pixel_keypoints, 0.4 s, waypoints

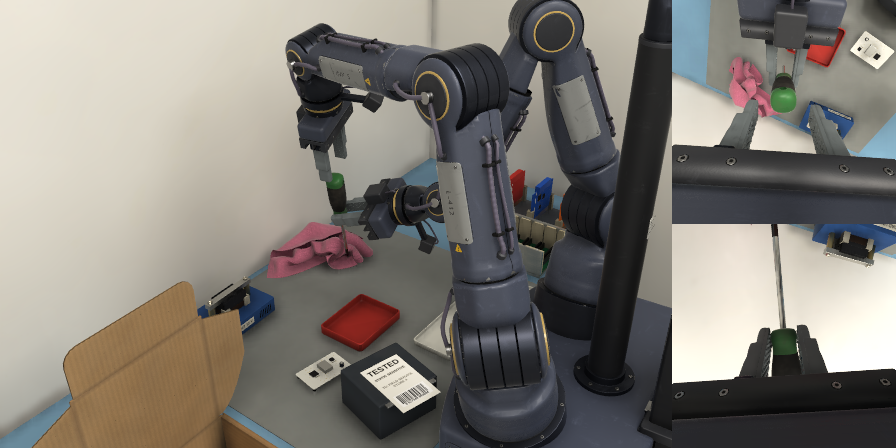R 12 -20 1397, -78 8 62, -41 69 -60, 26. L -5 -105 1310, 12 69 71, -40 69 -60, 52. Base. Camera 939, -5 -86 -52

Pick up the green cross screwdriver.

R560473500508477494504488506 L487324500488428500504388500 B505505501
